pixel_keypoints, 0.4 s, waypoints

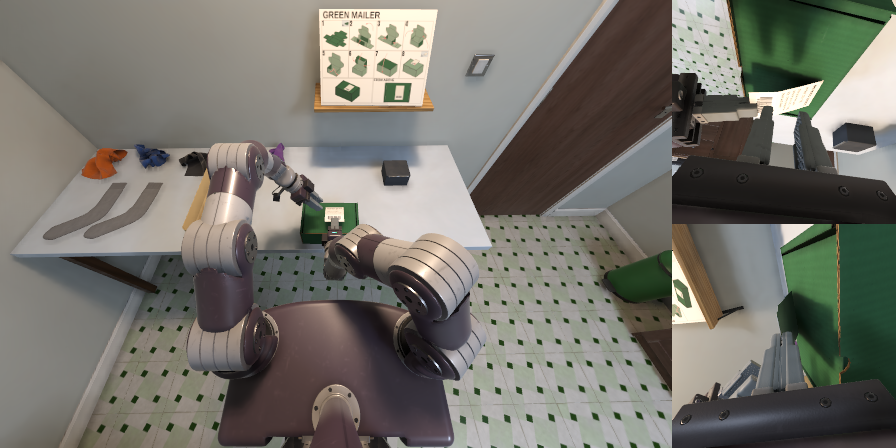R -5 -9 869, 0 -69 73, -1 73 69, 0. L -67 -76 856, 57 45 69, 0 -84 55, 26. Base. Head 0 57. Camera 1645, 0 -54 -84

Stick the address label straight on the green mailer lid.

R498538525498501526498504518 L477445546496464541495477542 E501500
